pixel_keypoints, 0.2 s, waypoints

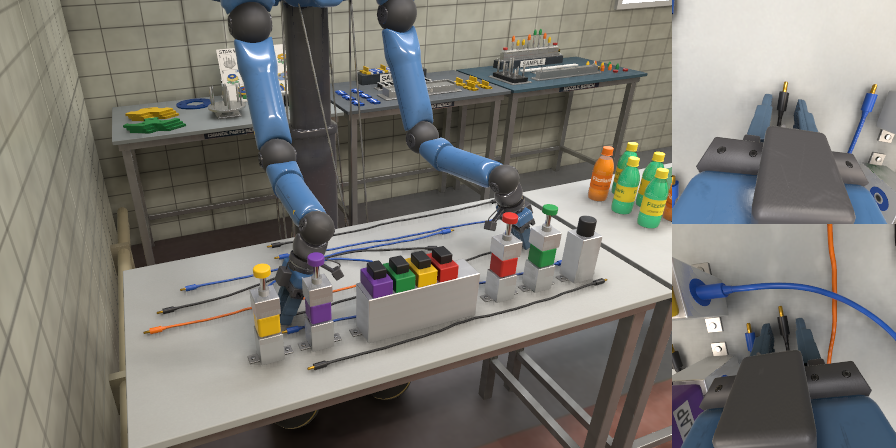R -122 207 1224, -36 89 27, -41 -42 81, 34. L 523 46 1497, 41 72 56, 38 43 -82, 34. Base. Camera 1629, -2 -88 -47

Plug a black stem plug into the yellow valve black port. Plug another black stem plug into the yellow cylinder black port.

R464565499448637510444629488 L675476500686525510682520491 B500500500
